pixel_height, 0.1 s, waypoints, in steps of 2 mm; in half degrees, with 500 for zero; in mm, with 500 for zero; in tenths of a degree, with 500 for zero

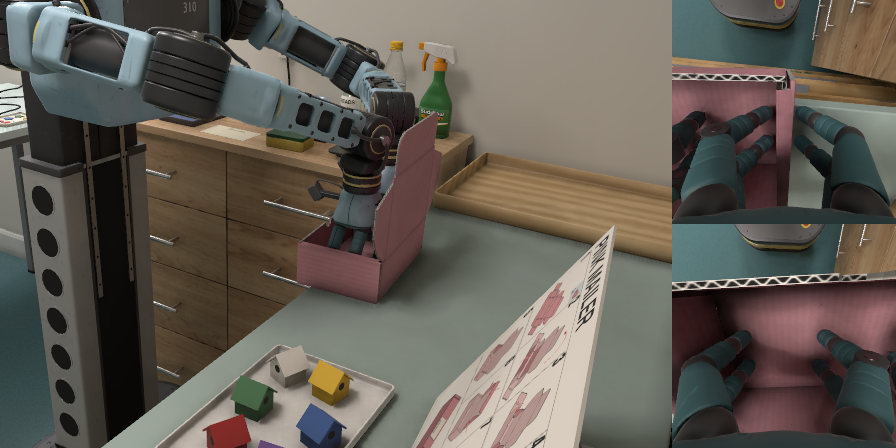R 60 496 1003, 1 100 0, 45 0 89, 67, tips 19 -41 131, 19 42 131, -19 40 131, -19 -42 131. L 110 491 1134, 0 100 0, 40 0 91, 23, tips 19 19 131, 19 -20 131, -19 -20 131, -19 20 131. Base. Camera 1313, 2 39 92, 100 -5 0

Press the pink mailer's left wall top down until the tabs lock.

R354272402498500500485t499502501i500495502m500505500r500500500 L383222420500500500501t500501500i500500500m500500500r500500500 B500501500
